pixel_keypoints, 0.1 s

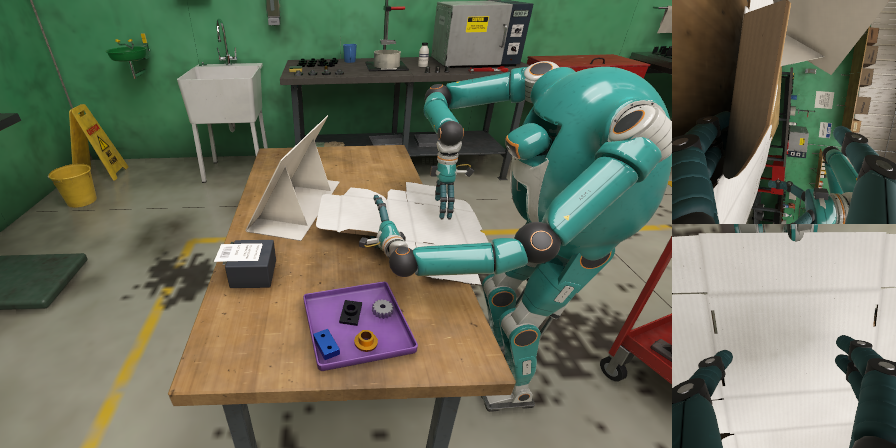R 341 -61 1259, 2 88 48, -4 48 -88, 115, tips 0 -67 146, 12 65 147, -12 66 146. L 120 -15 1148, -19 -46 87, -3 -88 -47, 110, tips 0 64 145, 12 -63 147, -12 -63 147. Base. Camera 1495, -2 -84 -54

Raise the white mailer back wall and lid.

R600428505593464507600494511t500500500i500500500m500500500 L552521500540463502539517498t500500500i500500500m500501500 B500500500
